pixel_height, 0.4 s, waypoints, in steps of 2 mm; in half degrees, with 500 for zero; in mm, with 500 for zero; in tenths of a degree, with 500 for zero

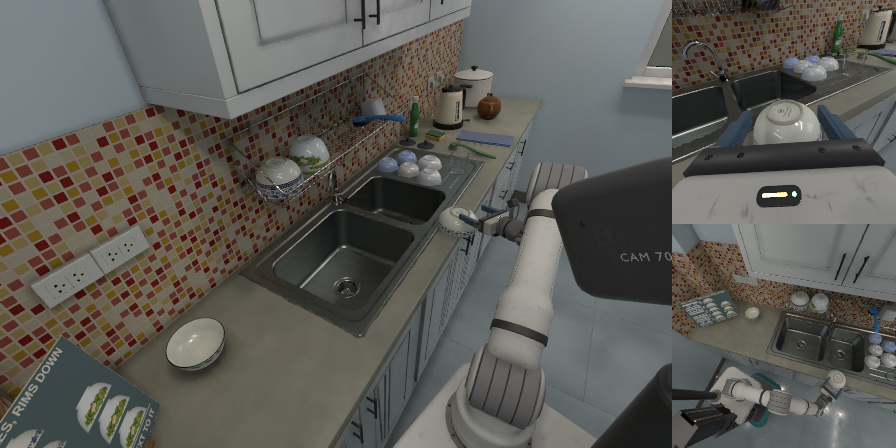R 434 725 991, -46 16 88, 89 2 46, 95. Base. Camera 1630, -5 59 80, 100 8 0

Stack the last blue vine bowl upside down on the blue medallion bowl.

R460209442500500500500 B500500500
